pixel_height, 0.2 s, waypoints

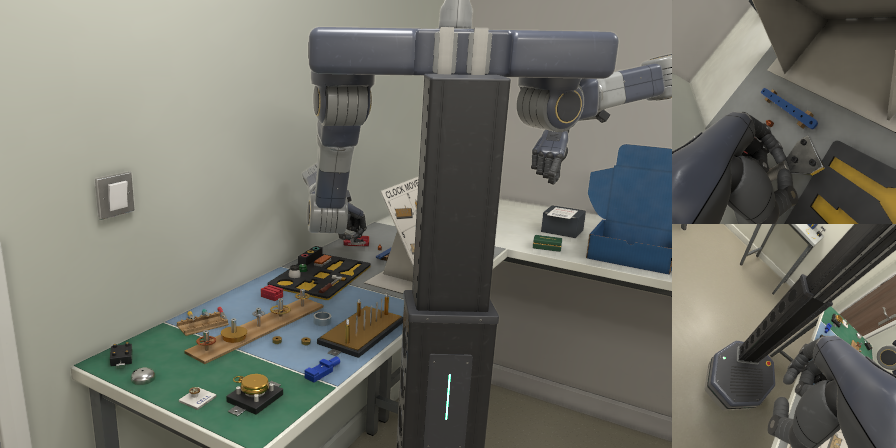R 555 366 1537, 0 100 0, -48 0 -88, 8, tips 17 31 107, 18 63 108, 6 43 74, -10 41 66, -22 39 60. L 55 599 1755, 0 100 1, -81 1 -58, 0, tips 17 -35 105, 19 -57 108, 6 -45 62, -10 -43 56, -22 -42 51. Base. Camera 666, 0 30 95, 100 -2 0

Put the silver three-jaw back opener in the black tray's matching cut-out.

R552183300500500500501t500500500i500500500m500500500r500500500l500500500 L351241070499518500499t503483491i504517489m500501500r500501500l500500500 B500500500
